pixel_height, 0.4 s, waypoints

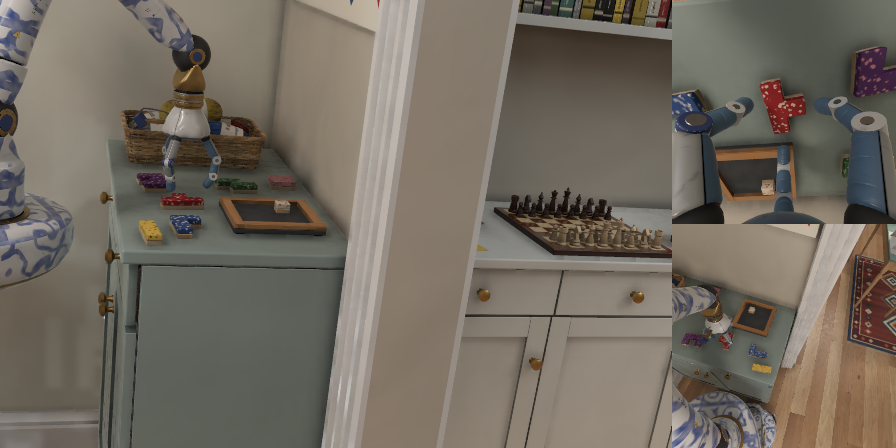R -251 485 1785, 1 100 0, 33 0 94, 77, tips 0 -47 147, 40 23 147, -41 23 147. Base. Camera 541, 3 29 96, 99 -12 0

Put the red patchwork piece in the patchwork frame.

R181181050500499501501t500500500i501500500m499500500 B500500500
